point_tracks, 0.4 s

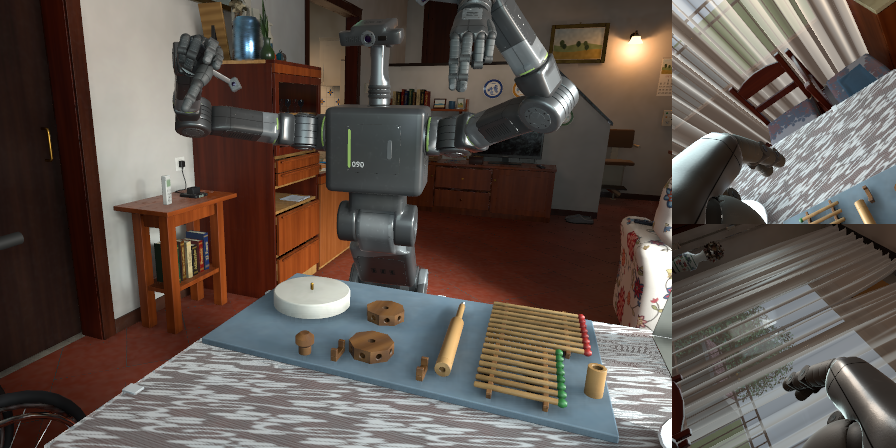R -243 -246 848, -2 78 -62, 59 -49 -64, 96, tips 15 -12 123, 23 106 124, 6 106 125, -10 41 66, -22 39 60. L 224 -253 871, -1 97 25, 28 -24 93, 96, tips 15 12 123, 23 -106 124, 6 -106 125, -10 -40 66, -21 -39 60. Base. Camera 476, 1 -97 -24
0: (209.9, 46.2, 0.923)
1: (184.9, 105.2, 0.886)
2: (211.3, 60.5, 0.811)
3: (0.015, -0.012, 0.123)
4: (0.023, 0.106, 0.124)
5: (0.006, 0.106, 0.125)
6: (-0.010, 0.041, 0.066)
7: (-0.022, 0.039, 0.060)
10: (463.3, 12.5, 0.841)
11: (459.3, 84.7, 0.925)
12: (456.8, 82.4, 0.817)
13: (0.015, 0.012, 0.123)
14: (0.023, -0.106, 0.124)
15: (0.006, -0.106, 0.125)
16: (-0.010, -0.040, 0.066)
17: (-0.021, -0.039, 0.060)
base: (0.000, 0.000, 0.000)

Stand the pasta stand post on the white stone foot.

0: (198.8, 67.0, 0.915)
1: (202.0, 137.7, 0.947)
2: (218.4, 112.7, 0.849)
7: (-0.021, 0.039, 0.060)
10: (462.9, 12.2, 0.842)
11: (459.0, 84.4, 0.925)
12: (456.5, 82.1, 0.817)
